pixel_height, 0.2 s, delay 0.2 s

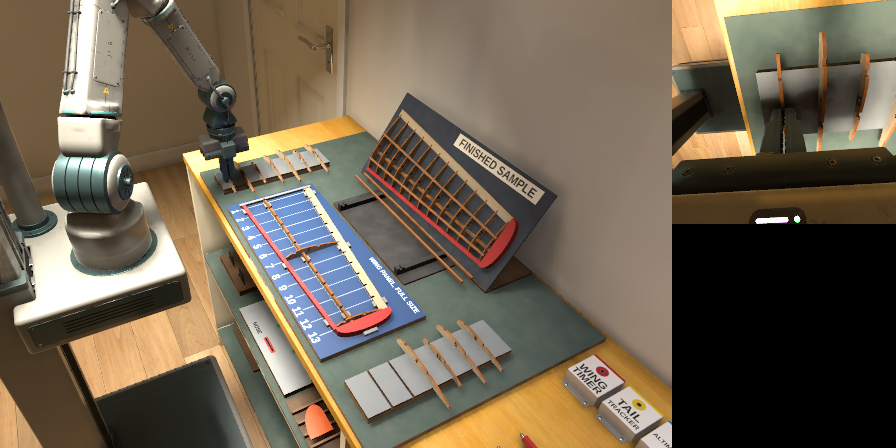R -262 758 1152, 1 100 -1, 88 -1 47, 3. Base. Camera 801, 1 62 79, 100 -2 0

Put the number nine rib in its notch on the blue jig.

R228169065500498500497 B500500500
